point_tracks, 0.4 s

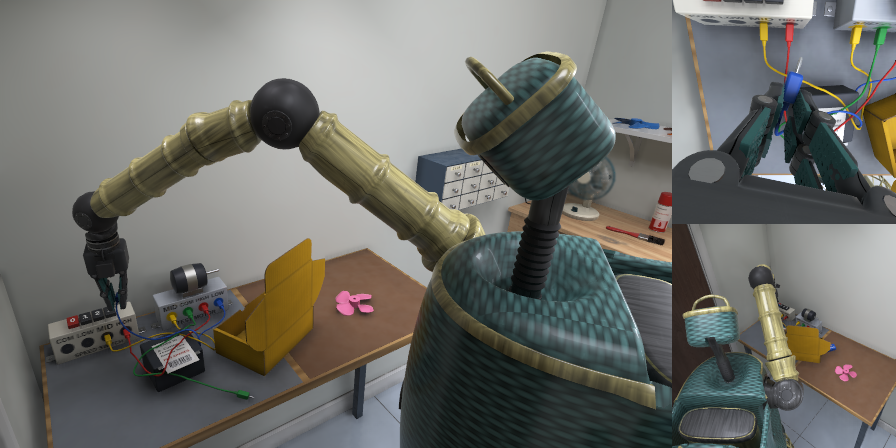R -517 174 1034, -6 87 50, 95 -11 31, 13. Base. Camera 820, 3 -91 -42
0: (105.8, 254.6, 0.974)
1: (108.1, 297.8, 1.029)
2: (123.5, 295.6, 1.039)
base: (0.000, 0.000, 0.000)

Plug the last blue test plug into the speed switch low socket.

0: (88.9, 293.1, 0.981)
1: (93.6, 333.5, 1.037)
2: (103.1, 331.1, 1.047)
